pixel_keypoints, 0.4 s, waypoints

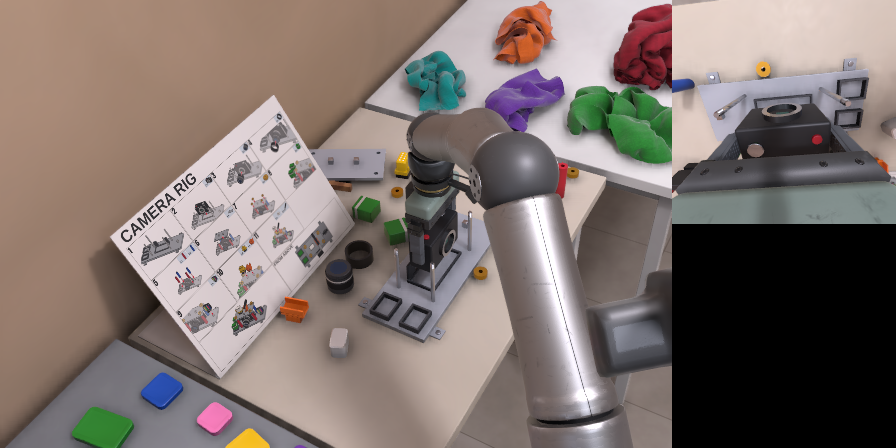R 175 24 1387, 11 73 67, -55 61 -57, 102. Base. Camera 1063, -10 -73 -68

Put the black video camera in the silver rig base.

R595452507611499505582558509
